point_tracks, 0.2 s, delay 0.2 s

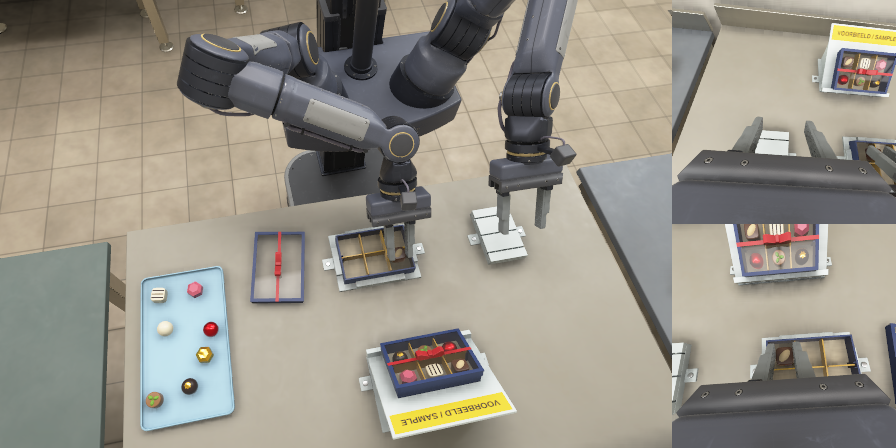R 124 53 857, 10 89 44, -98 16 -12, 25. L 335 0 797, 10 92 37, -98 15 -11, 60. Camera 851, 3 -45 -89
0: (396.8, 193.5, 0.804)
1: (410.1, 248.6, 0.859)
2: (387.8, 252.6, 0.854)
10: (525.2, 157.7, 0.752)
11: (500.3, 226.1, 0.793)
12: (541.7, 219.5, 0.802)

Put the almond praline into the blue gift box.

0: (395.9, 198.6, 0.813)
1: (408.9, 252.8, 0.869)
2: (388.3, 256.7, 0.864)
10: (525.2, 157.7, 0.752)
11: (500.4, 226.2, 0.793)
12: (541.7, 219.5, 0.802)
